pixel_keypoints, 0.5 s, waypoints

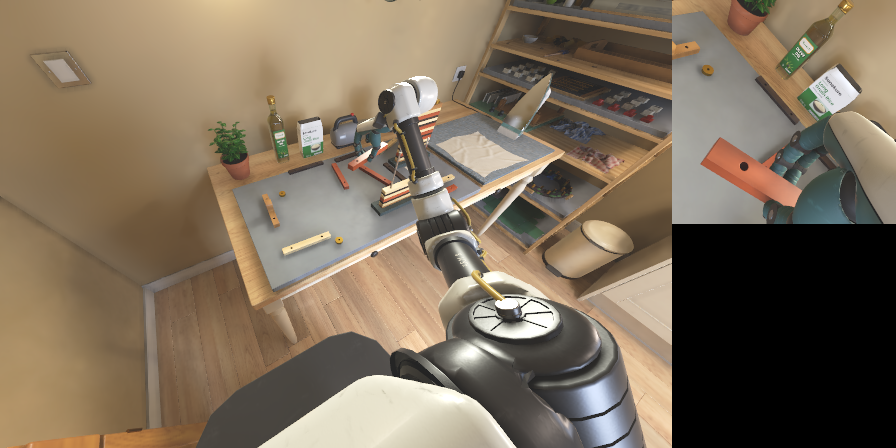R 92 -211 691, -1 63 78, -71 -55 44, 17, tips 15 31 124, 23 63 125, 7 63 125, -10 43 56, -22 42 51. Base. Head -29 49. Camera 666, 2 -63 -78

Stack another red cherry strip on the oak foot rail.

R581292449571362459566357453t502519494i499490497m499490496r500499500l500500500 B500500500
